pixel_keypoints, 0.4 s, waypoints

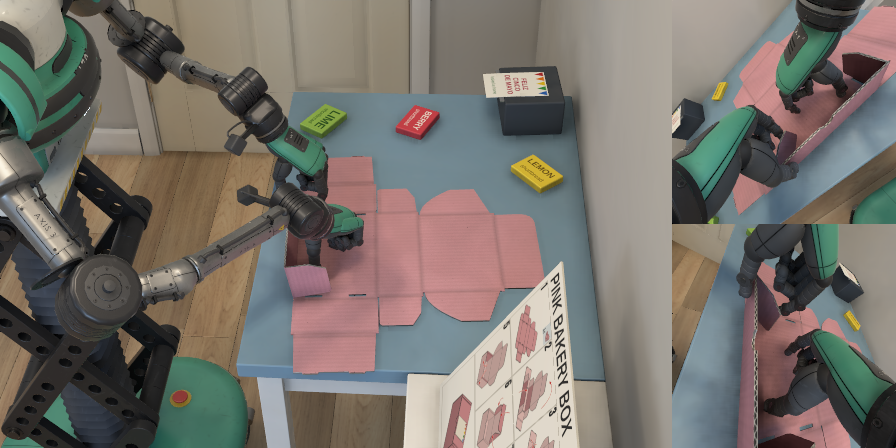R -10 54 1743, 5 74 67, 48 -61 63, 50, tips 15 4 125, 15 93 126, 6 44 73, -10 40 65, -21 40 59. L -58 -38 1785, -4 73 68, -97 -19 14, 21, tips 15 -22 124, 14 -72 126, 6 -44 74, -10 -40 66, -21 -39 59. Base. Camera 2080, -5 -74 -67

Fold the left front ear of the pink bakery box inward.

R487484505480585505502542506t499496500i500501500m500500500r500500500l500500500 L465385498457465497470469499t501488497i502513497m500500497r500500497l501500497 B500500500
